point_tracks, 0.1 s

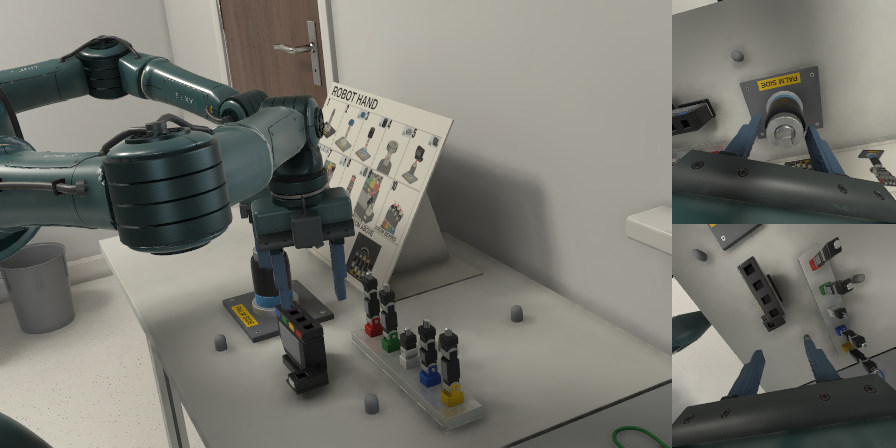R -28 83 974, 11 93 36, 98 -16 12, 56. L -103 39 1225, 10 93 36, 0 -36 93, 62. Base. Camera 567, -10 -93 -36
0: (299.0, 198.1, 0.931)
1: (280.4, 297.6, 0.970)
2: (342.5, 286.8, 0.979)
10: (255.4, 173.0, 1.183)
11: (268.7, 238.6, 1.264)
12: (264.2, 259.7, 1.187)
base: (0.000, 0.000, 0.000)

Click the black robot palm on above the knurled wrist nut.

0: (292.6, 200.9, 0.955)
1: (275.0, 298.9, 0.991)
2: (334.9, 286.3, 1.005)
10: (252.0, 154.8, 1.175)
11: (264.7, 224.5, 1.246)
12: (261.7, 239.3, 1.190)
